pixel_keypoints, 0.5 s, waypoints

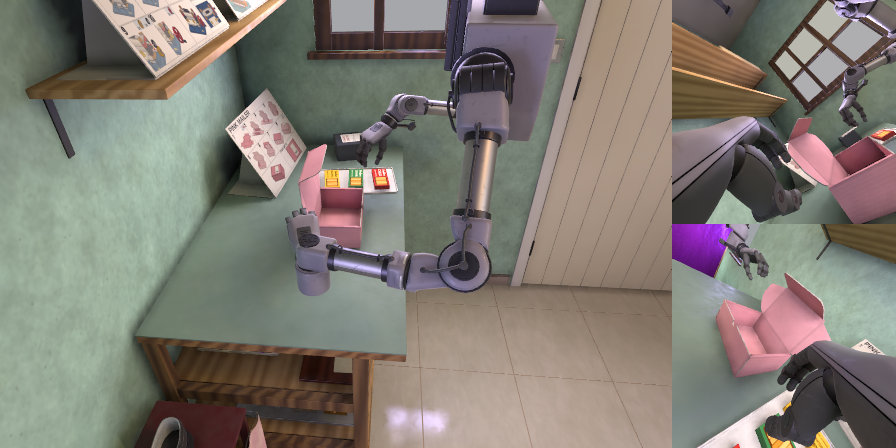R 123 -220 1554, -14 86 50, -83 17 -53, 42, tips 15 19 125, 23 76 125, 5 76 125, -11 40 66, -27 37 59. L -71 17 1155, -11 5 99, 14 99 -4, 36, tips 15 -21 124, 23 -72 125, 5 -73 125, -13 -73 122, -34 -73 109. Base. Camera 1653, -4 -81 -58

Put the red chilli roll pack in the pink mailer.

R540358500544404507523408494t500477500i502523501m500520502r499515539l500504527 L475505500474522500471494500t500500500i500500500r501500500l500500500 B500500500
